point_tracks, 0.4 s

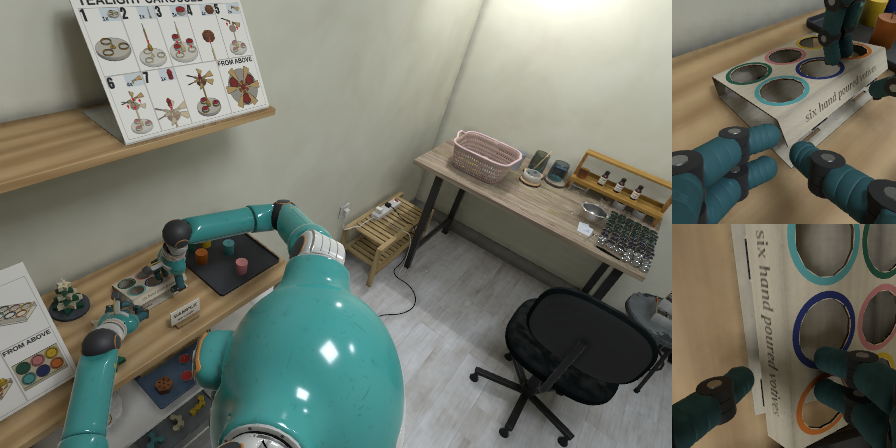R -488 167 1237, -38 61 70, -69 -69 22, 37, tips 0 -28 145, 12 27 147, -12 27 147. L -547 226 1133, -20 -14 97, 98 5 21, 6, tips 0 12 145, 12 -11 147, -12 -11 147. Base. Camera 1807, 17 -78 -60
0: (171.5, 257.6, 1.153)
1: (173.0, 287.4, 1.230)
2: (161.1, 273.3, 1.243)
3: (0.000, -0.028, 0.145)
4: (0.012, 0.027, 0.147)
5: (-0.012, 0.027, 0.147)
10: (116.3, 324.6, 1.017)
11: (135.2, 308.0, 1.136)
12: (124.6, 307.9, 1.130)
13: (0.000, 0.012, 0.145)
14: (0.012, -0.011, 0.147)
15: (-0.012, -0.011, 0.147)
base: (0.000, 0.000, 0.000)

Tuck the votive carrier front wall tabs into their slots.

0: (174.2, 263.2, 1.158)
1: (175.0, 292.0, 1.236)
2: (163.3, 277.8, 1.248)
10: (115.7, 325.2, 1.015)
11: (134.8, 308.6, 1.134)
12: (124.2, 308.5, 1.128)
13: (0.000, 0.012, 0.146)
15: (-0.012, -0.012, 0.147)
